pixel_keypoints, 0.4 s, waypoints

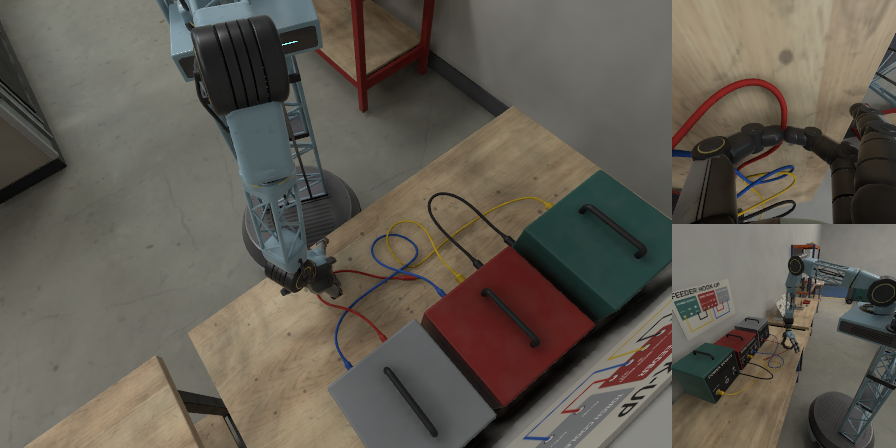R -14 144 1141, 33 15 93, -47 -83 30, 0, tips 0 -13 158, 30 94 176, 0 8 161, -30 94 177. Base. Camera 1952, -11 -46 -88

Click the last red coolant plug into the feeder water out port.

R476584496490587500486579499t500514491i500500500m500479485r500500500
